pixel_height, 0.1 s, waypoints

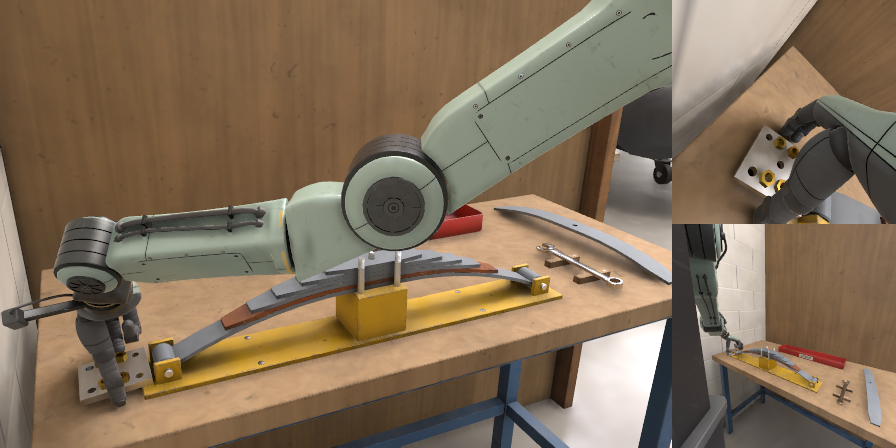R -318 496 726, 8 100 6, -40 -2 92, 104, tips 19 -6 149, 31 118 150, 9 117 150, -13 49 77. Base. Camera 516, 0 35 94, 100 0 0

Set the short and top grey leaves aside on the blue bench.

R113367020499500501501t500500500i500499500m500500500r500499502 B500500500
